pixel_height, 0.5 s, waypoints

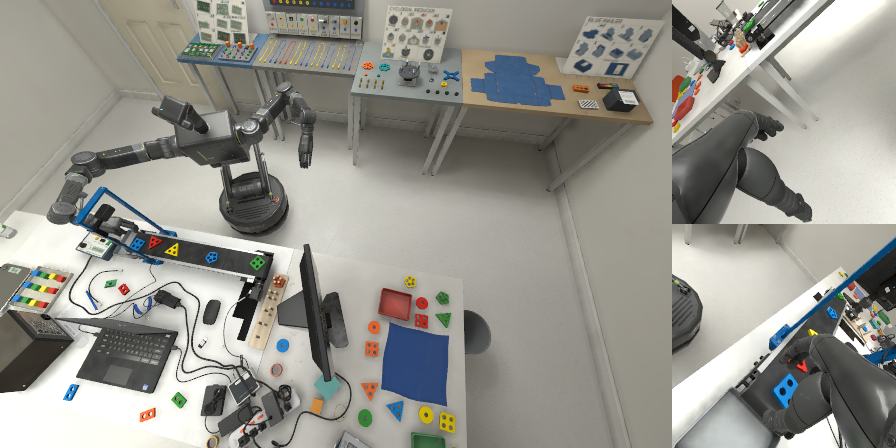R -1002 1021 529, 0 100 1, 100 0 5, 64, tips 15 7 124, 24 87 125, 6 87 125, -10 40 66, -21 39 60. L -211 1090 1001, 0 100 0, 21 0 98, 96, tips 15 12 123, 21 -106 124, 4 -106 125, -13 -107 122, -28 -104 102. Base. Camera 1163, -3 88 47, 100 3 0

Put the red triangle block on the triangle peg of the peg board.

R148237131499490500501t500500500i500500500m500500500r500500500l500500500 L304157073500500500500 B500500500
